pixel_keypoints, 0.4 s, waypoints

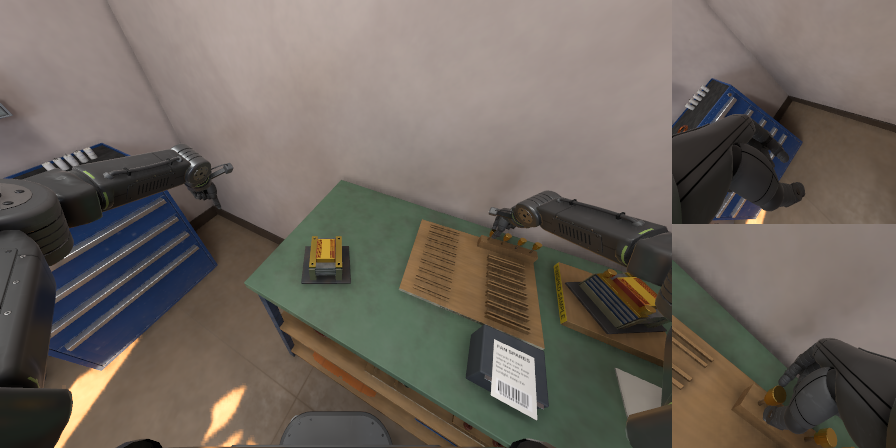R 507 24 714, -1 70 71, 45 -63 63, 15, tips 13 20 105, 13 59 105, 5 36 62, -8 34 56, -18 33 51. L -375 -67 703, 8 72 69, 61 51 -61, 16, tips 13 -19 104, 12 -59 105, 5 -37 63, -9 -34 56, -18 -32 50. Base. Head 0 46. Camera 1464, 0 -69 -72

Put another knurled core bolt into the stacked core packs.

R678466499657513503657505495t500507500i500496501m500500500r500500499l500500500 L361416500382472496379462504t500500500i500500500m500500500r500500499l500500500 B500500500 E501500
